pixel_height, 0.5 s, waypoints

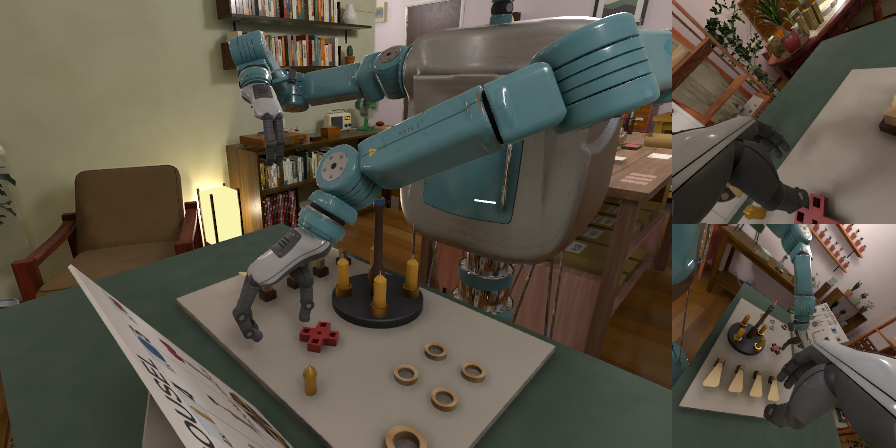R -127 152 780, 0 100 0, 30 0 -95, 35, tips 15 22 124, 21 72 125, 4 72 125. L -84 324 471, -1 100 0, 88 0 48, 57, tips 15 -10 125, 24 -83 125, 6 -83 125. Base. Camera 382, -1 36 93, 100 2 0

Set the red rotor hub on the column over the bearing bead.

R272155230500500500501t500500500i500499500m500500500 L314319050500497499501t500500500i500500500m500500500
